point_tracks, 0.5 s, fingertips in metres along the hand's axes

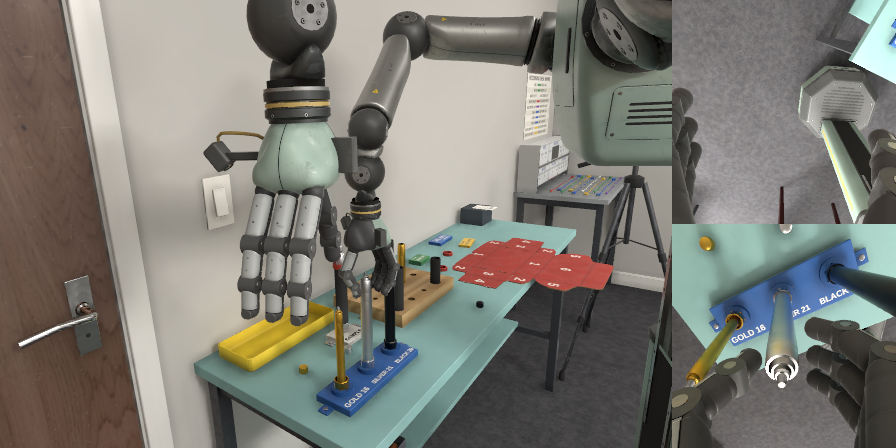R 64 127 883, 4 96 27, 86 -17 48, 34, tips 0 -26 145, 23 24 147, 0 25 146, -23 25 147. L -29 48 436, 4 97 26, 32 -25 91, 126, tips 0 76 145, 23 -74 147, 0 -74 147, -23 -74 147. Base. Camera 524, -4 -97 -26
0: (365.2, 228.7, 0.852)
1: (355.7, 288.9, 0.871)
2: (377.5, 282.6, 0.896)
3 thumb: (0.000, -0.026, 0.145)
4 index: (0.023, 0.024, 0.147)
5 middle: (0.000, 0.025, 0.146)
6 ring: (-0.023, 0.025, 0.147)
10: (299.1, 149.3, 0.405)
11: (330.7, 248.2, 0.502)
12: (273.2, 301.4, 0.369)
13 thumb: (0.000, 0.076, 0.145)
14 index: (0.023, -0.074, 0.147)
15 middle: (0.000, -0.074, 0.147)
16 ring: (-0.023, -0.074, 0.147)
base: (0.000, 0.000, 0.000)

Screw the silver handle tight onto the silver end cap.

0: (366.6, 227.4, 0.859)
1: (370.5, 289.3, 0.865)
2: (366.3, 279.0, 0.916)
3 thumb: (0.000, -0.027, 0.145)
4 index: (0.023, 0.024, 0.146)
5 middle: (0.000, 0.024, 0.146)
10: (299.2, 149.6, 0.404)
11: (330.8, 248.7, 0.502)
12: (273.2, 302.1, 0.368)
